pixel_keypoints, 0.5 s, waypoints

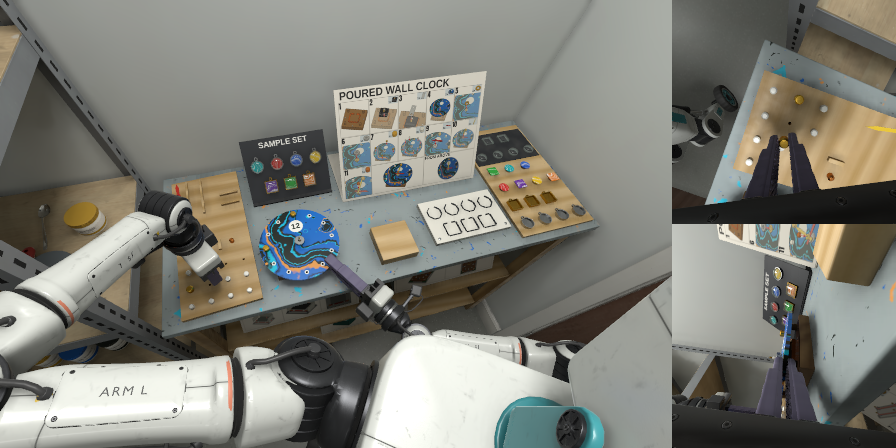R -13 92 769, -72 -61 34, -4 53 85, 6. L -280 118 717, -5 52 85, -72 -61 34, 15. Base. Camera 744, 4 -53 -85

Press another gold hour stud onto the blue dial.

R531605500494552504494557496 L433527499437560496443569502 B500500500
